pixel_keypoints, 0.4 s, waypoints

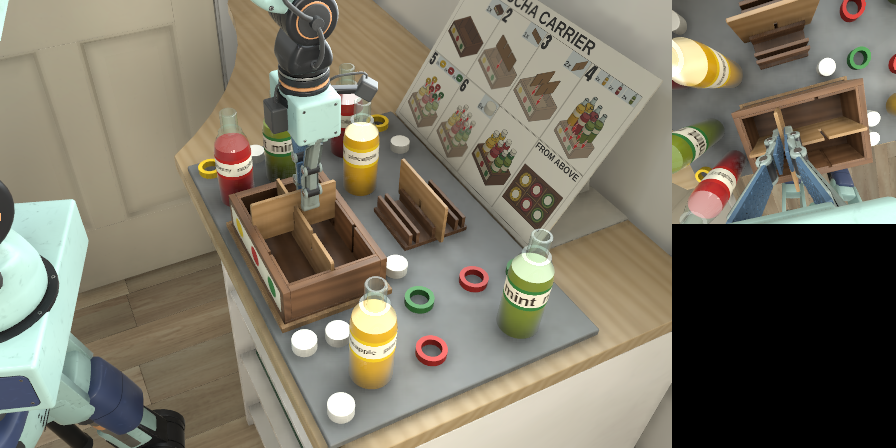R -41 -42 978, 0 73 68, 43 62 -66, 4. Base. Camera 738, 0 -73 -68

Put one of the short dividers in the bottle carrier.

R470369516469465513474477516
